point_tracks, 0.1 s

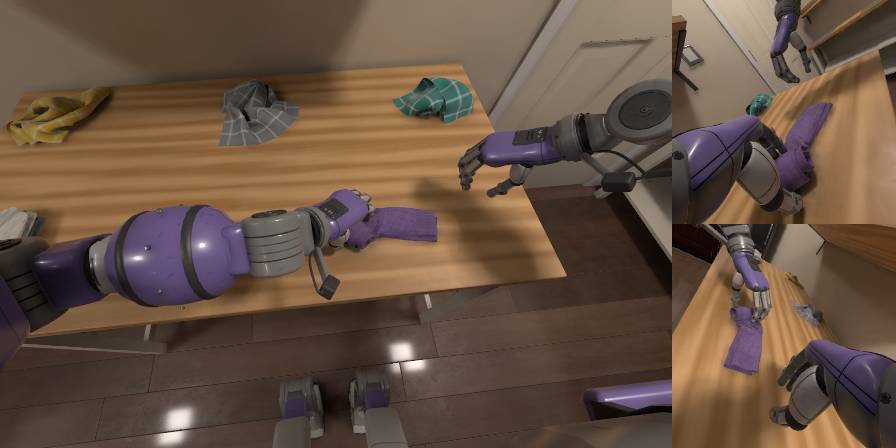R 268 -69 510, 0 46 89, -89 -40 20, 29, tips 15 25 124, 21 69 125, 4 69 125, -12 70 121. L 31 12 527, 14 30 94, -65 75 -14, 59, tips 15 -10 125, 21 -84 125, 4 -84 125, -12 -84 122. Base. Head -6 63. Camera 1300, 0 -45 -89
0: (518.1, 138.4, 0.404)
1: (493.2, 190.9, 0.505)
2: (466.5, 180.9, 0.515)
3: (0.015, 0.025, 0.124)
4: (0.021, 0.069, 0.125)
5: (0.004, 0.069, 0.125)
6: (-0.012, 0.070, 0.121)
10: (344.7, 206.7, 0.414)
11: (337.6, 244.8, 0.522)
12: (364.3, 213.7, 0.533)
13: (0.015, -0.010, 0.125)
14: (0.021, -0.084, 0.125)
15: (0.004, -0.084, 0.125)
16: (-0.012, -0.084, 0.122)
base: (0.000, 0.000, 0.000)
head: (-0.098, 1.100)

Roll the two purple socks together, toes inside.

0: (518.1, 138.4, 0.404)
1: (493.2, 190.9, 0.505)
2: (466.4, 180.9, 0.515)
5: (0.004, 0.070, 0.125)
10: (344.5, 207.7, 0.417)
11: (337.7, 245.1, 0.524)
12: (363.8, 214.7, 0.536)
13: (0.015, -0.011, 0.125)
14: (0.021, -0.083, 0.125)
15: (0.004, -0.083, 0.125)
16: (-0.012, -0.083, 0.122)
head: (-0.098, 1.098)
